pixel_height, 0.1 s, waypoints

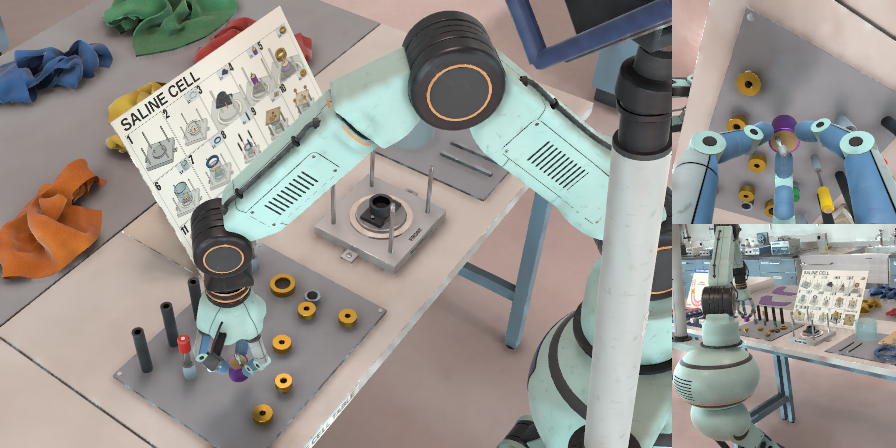R -148 1022 757, -1 100 0, -77 -1 64, 24, tips 0 -20 146, 18 10 146, -18 10 146. Base. Camera 1100, 0 70 71, 100 1 0

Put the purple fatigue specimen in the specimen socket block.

R272305105500532499485t500510496i487493494m513493494 B500500500
